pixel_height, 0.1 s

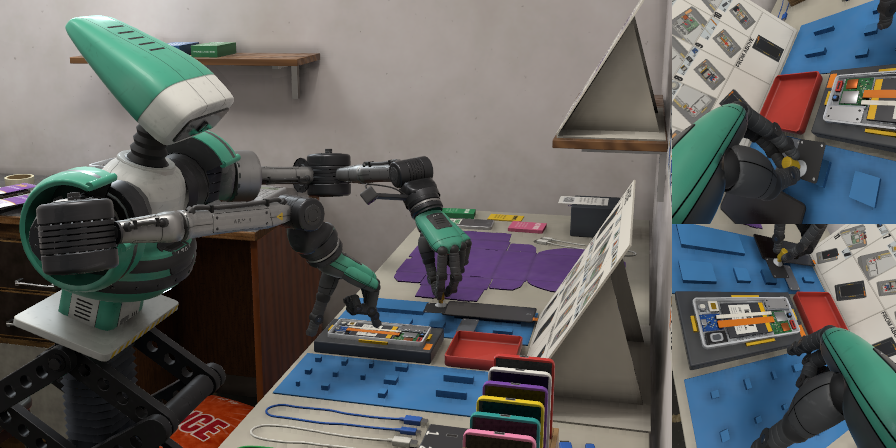R 6 537 1425, -9 100 3, 89 7 46, 71, tips 15 -12 123, 15 104 124, 6 43 74, -10 40 66, -21 39 60. L 174 543 1610, 4 100 -3, -46 5 89, 4, tips 16 -36 125, 24 -56 126, 5 -55 125, -10 -43 56, -22 -42 51. Base. Camera 614, 0 25 97, 100 2 0

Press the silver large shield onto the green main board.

R345324076500500500499t500500500i500502499m500500501r500500499l501500500 L430289080500500500496t501488497i498507498m500505498r500501500l500500500 B500500500
